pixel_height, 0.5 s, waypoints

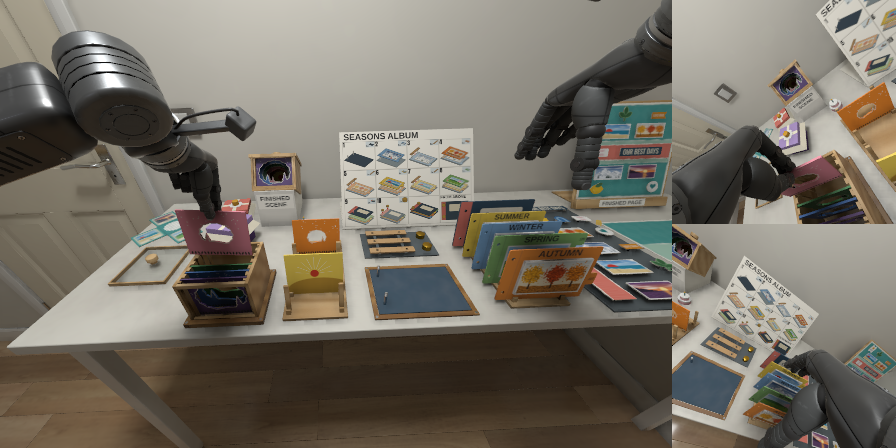R 291 110 315, 0 100 0, 11 0 99, 96, tips 15 -12 123, 21 106 124, 4 106 125, -13 107 122, -28 104 102. L -226 196 363, -11 99 7, 18 8 -98, 0, tips 15 -38 124, 24 -50 125, 6 -53 125, -10 -43 56, -22 -42 51. Base. Camera 416, -1 54 84, 100 2 0

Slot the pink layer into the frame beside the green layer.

R548163306500500500500 L214215206500500500501t504484494i498504498m499506497r500500500l500500500 B500500500
